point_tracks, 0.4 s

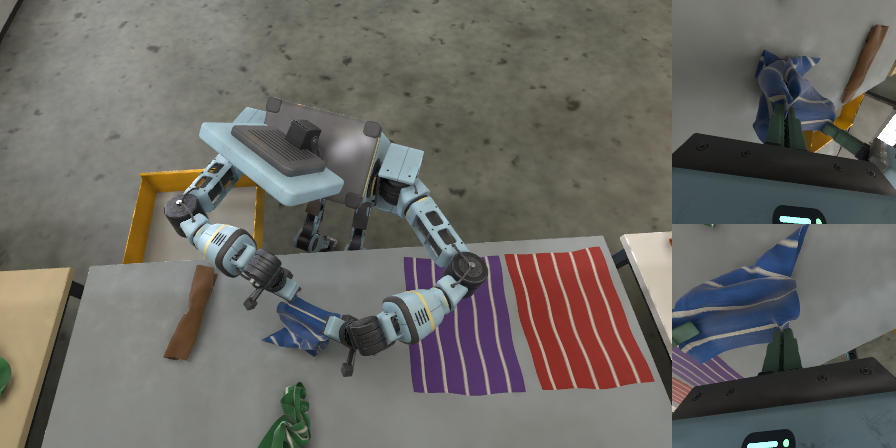R -135 212 1071, 20 51 83, -85 -33 41, 2. L -23 299 1025, -47 21 86, -81 -48 -33, 3. Base. Camera 2000, -5 -45 -89
0: (274.2, 280.4, 0.971)
1: (291.5, 298.0, 1.066)
2: (285.3, 294.8, 1.076)
10: (348.5, 332.9, 0.922)
11: (323.3, 329.5, 1.021)
12: (330.1, 332.8, 1.028)
base: (0.000, 0.000, 0.000)

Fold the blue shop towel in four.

0: (282.9, 280.6, 0.922)
1: (302.6, 300.2, 1.012)
2: (296.9, 297.3, 1.022)
10: (363.8, 336.3, 0.867)
11: (337.5, 333.2, 0.968)
12: (345.6, 337.0, 0.975)
